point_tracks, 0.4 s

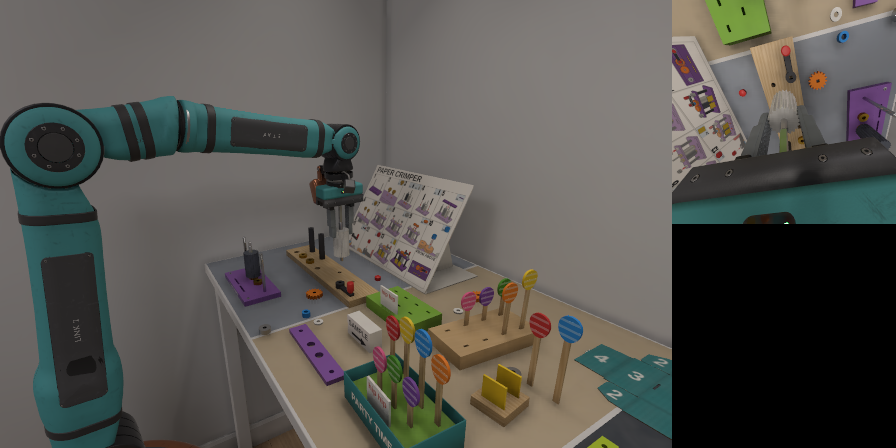R 12 17 978, 4 95 31, -87 18 -45, 37. Base. Camera 1281, -4 -95 -31
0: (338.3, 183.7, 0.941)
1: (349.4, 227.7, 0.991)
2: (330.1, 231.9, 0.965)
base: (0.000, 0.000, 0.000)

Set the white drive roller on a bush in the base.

0: (310.6, 175.1, 0.939)
1: (321.7, 219.9, 0.987)
2: (304.4, 223.2, 0.965)
